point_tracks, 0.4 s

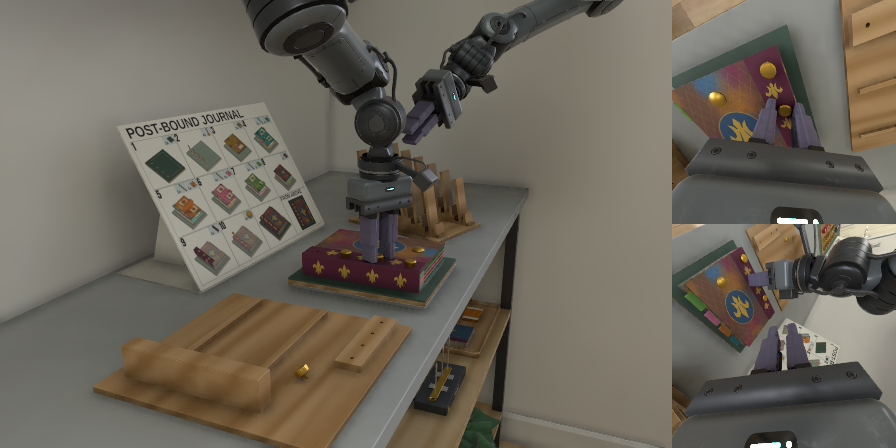R 130 -159 1057, -59 70 -41, -36 -68 -64, 13. L 68 44 970, 0 96 29, -82 17 -55, 24. Base. Camera 1220, -1 -96 -29
0: (444.9, 90.1, 1.106)
1: (412.0, 139.1, 1.068)
2: (406.7, 124.3, 1.047)
10: (378.7, 177.1, 0.935)
11: (366.4, 253.2, 0.958)
12: (388.1, 247.7, 0.982)
base: (0.000, 0.000, 0.000)

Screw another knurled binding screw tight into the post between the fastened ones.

0: (444.8, 90.0, 1.106)
1: (411.9, 139.0, 1.068)
2: (406.5, 124.2, 1.047)
10: (378.9, 177.5, 0.934)
11: (371.5, 253.2, 0.959)
12: (383.6, 248.5, 0.980)
